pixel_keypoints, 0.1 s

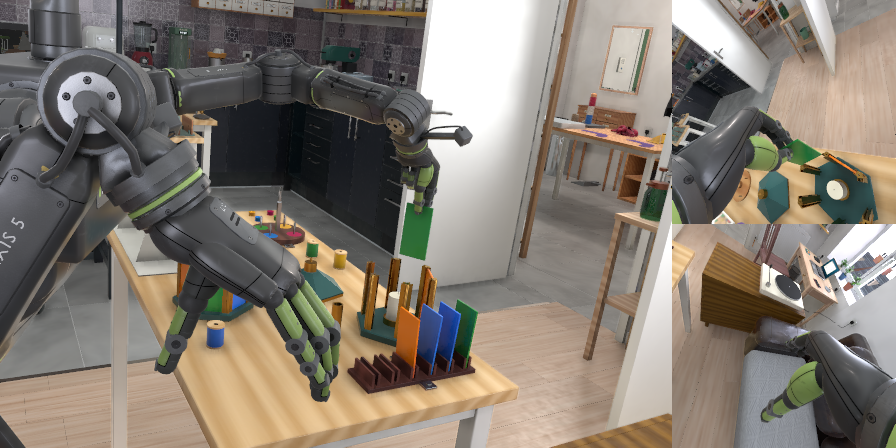R -72 110 495, -11 95 29, 99 9 7, 96, tips 15 -12 123, 21 106 124, 4 106 125, -13 107 122, -28 104 102. L 167 -34 1257, -9 94 33, -45 25 -85, 0, tips 15 -41 124, 23 -55 125, 6 -55 125, -10 -43 56, -22 -42 51. Base. Camera 1356, 10 -95 -29

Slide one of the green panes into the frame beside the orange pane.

R418489500 L591387500581477500584474500t501484494i499508497m500507497r500501500l500500500 B500500500
